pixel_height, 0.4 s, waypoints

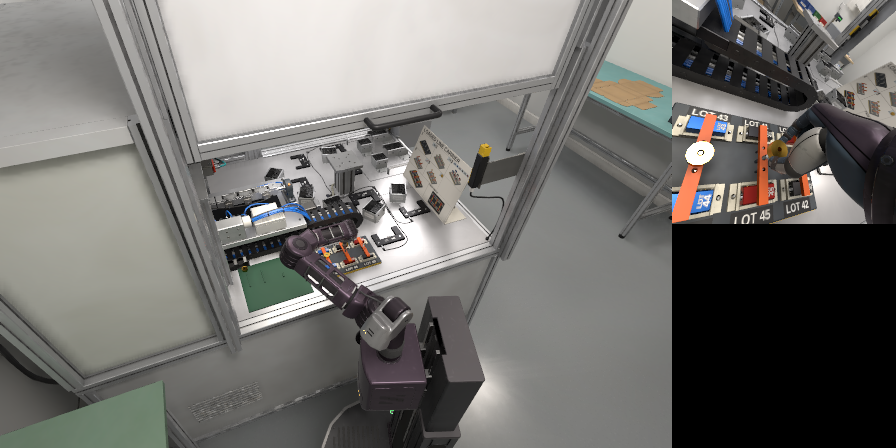R 37 1154 1091, -4 100 0, 16 0 99, 11, tips 13 22 104, 13 53 105, 6 38 53, -9 36 47, -18 35 43. Base. Camera 1252, 0 69 72, 100 0 0

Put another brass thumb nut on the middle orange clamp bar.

R345245083500501500489t501515496i502486495m500500500r500500500l500500500 B500500500
